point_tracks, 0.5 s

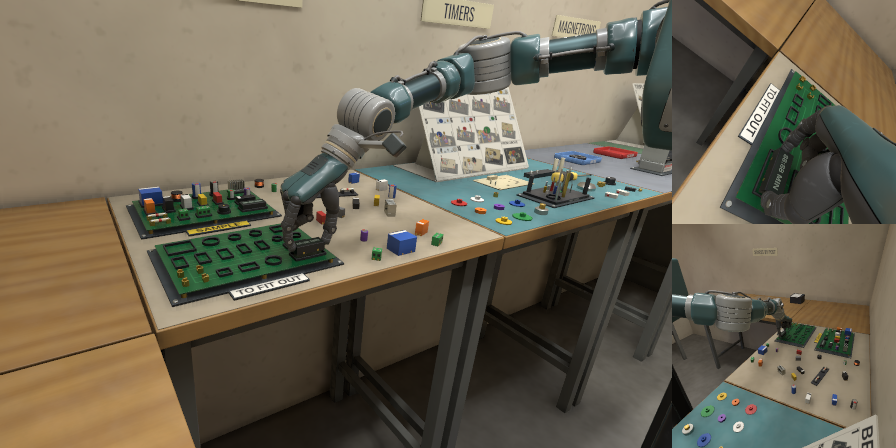R -45 27 685, -6 92 38, -85 15 -51, 31, tips 15 14 124, 15 76 125, 6 45 63, -10 43 56, -22 42 51. Base. Camera 1178, 5 -92 -38
0: (310.2, 167.5, 0.639)
1: (320.7, 236.9, 0.698)
2: (293.0, 242.3, 0.672)
3: (0.015, 0.014, 0.124)
4: (0.015, 0.076, 0.125)
5: (0.006, 0.045, 0.063)
6: (-0.010, 0.043, 0.056)
7: (-0.022, 0.042, 0.051)
base: (0.000, 0.000, 0.000)

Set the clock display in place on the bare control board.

0: (310.2, 173.4, 0.643)
1: (316.6, 242.7, 0.698)
2: (297.2, 246.7, 0.679)
3: (0.015, 0.029, 0.122)
4: (0.016, 0.062, 0.122)
6: (-0.011, 0.043, 0.056)
